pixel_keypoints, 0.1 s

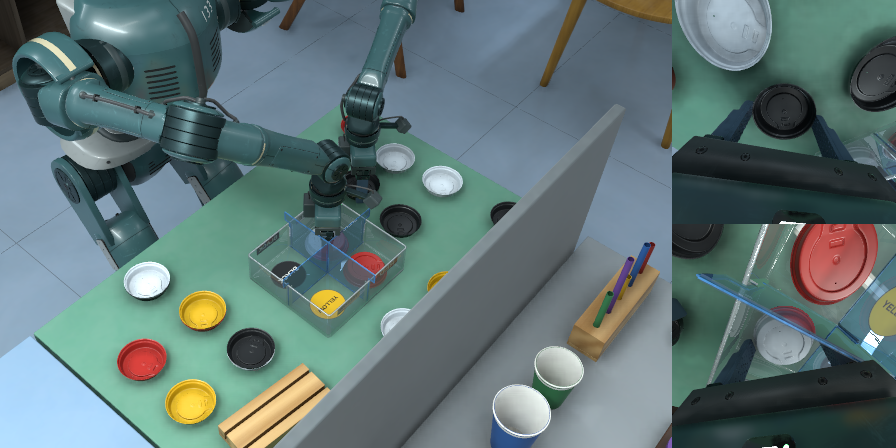R -18 29 1675, -3 67 74, 1 74 -67, 86. L 47 -88 1775, -3 67 75, 8 75 -66, 82. Base. Camera 2072, 3 -66 -75

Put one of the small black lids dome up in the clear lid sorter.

R491449493490483494490545494 L525364495524455496519405494 B500500500
